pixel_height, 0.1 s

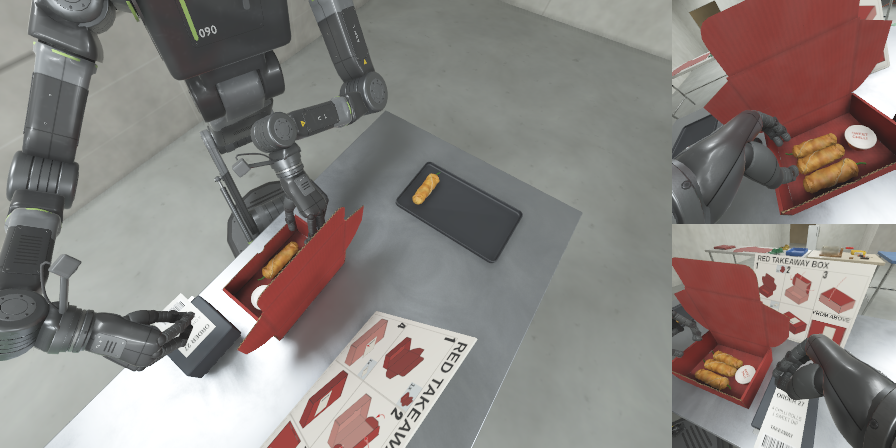R -269 575 123, 34 82 46, 81 0 -59, 0, tips 15 41 124, 24 50 125, 6 50 125, -10 41 61, -22 40 55. L -77 631 328, -14 95 -28, -78 6 62, 39, tips 15 -20 125, 24 -74 125, 6 -74 125, -10 -40 66, -22 -39 59. Base. Camera 747, 0 87 48, 100 0 0

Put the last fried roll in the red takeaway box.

R184318172500500500500t500504499i499498499m500498499r500500501l500500500 L320215113497500504500t500500500i500500500m500499500r500500500l501500499 B500500500
